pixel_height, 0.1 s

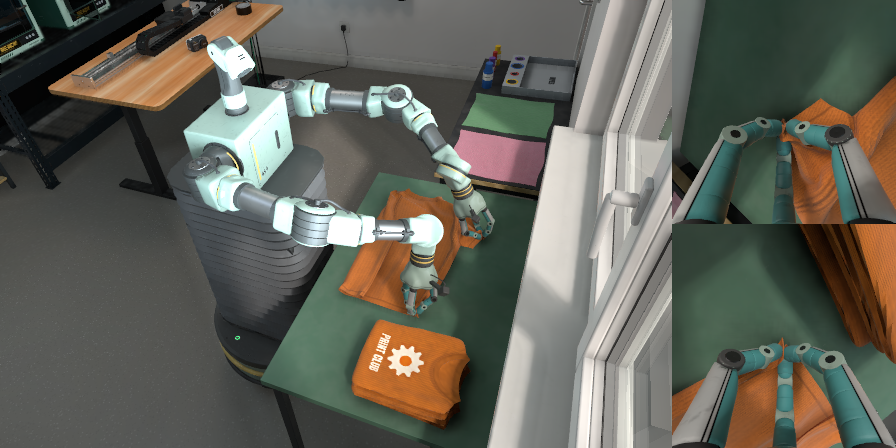R 115 1078 805, -12 96 -27, -99 -13 -2, 1, tips 0 -10 145, 5 4 143, -6 5 144. L 343 1073 1068, 38 91 -18, -78 21 -58, 4, tips 0 11 144, 8 -5 144, -8 -5 144. Base. Camera 1094, -6 68 73, 100 9 0

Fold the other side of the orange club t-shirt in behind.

R413308021498500496499t500505498i496496497m505495497 L480228037500500499496t500487492i482510487m517510487 B500500500
